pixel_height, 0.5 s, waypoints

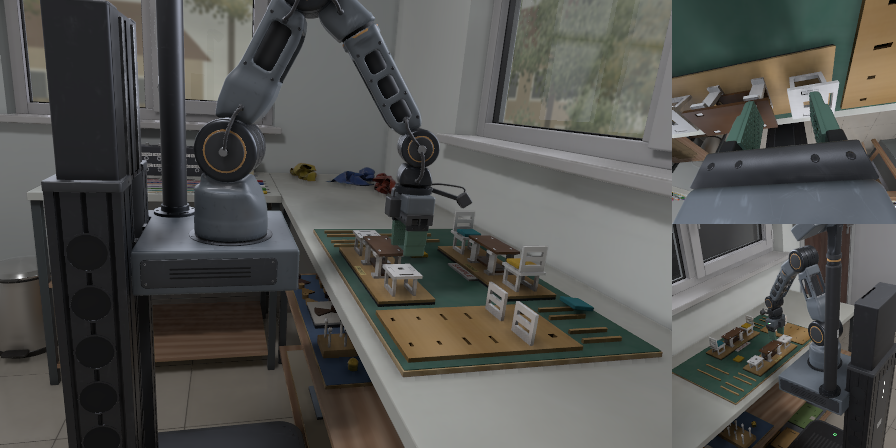R 155 266 879, -1 100 -1, 22 0 -98, 58. Base. Camera 372, 2 26 97, 100 -6 0

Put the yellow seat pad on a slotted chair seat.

R416233074500497498499 B500500500
